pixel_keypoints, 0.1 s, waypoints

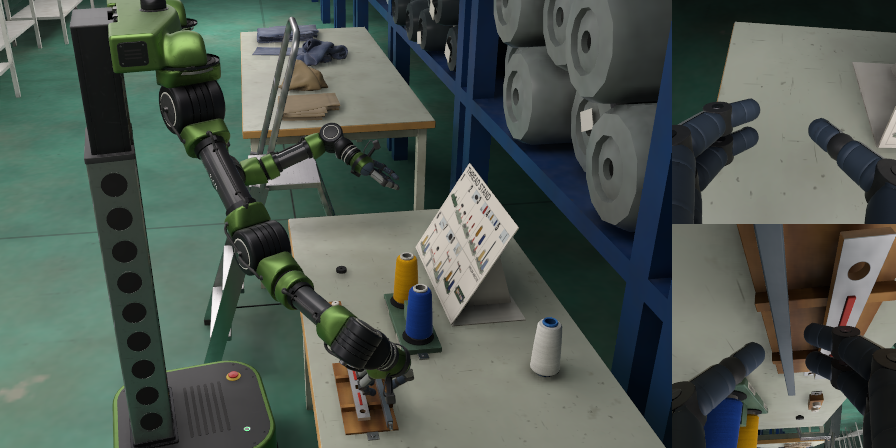R 99 339 1593, -4 56 83, -99 7 -10, 29, tips 0 -23 145, 12 23 147, -12 23 146. L 177 -128 2339, 83 48 28, 5 43 -90, 36, tips 0 27 146, 12 -26 146, -12 -26 147. Base. Camera 1802, -2 -90 -44

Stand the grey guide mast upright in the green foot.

R551705502555737501536741502t500505500i500495499m500495499 L524408500557443498555431502t500500500i500500500m500500500 B500500500
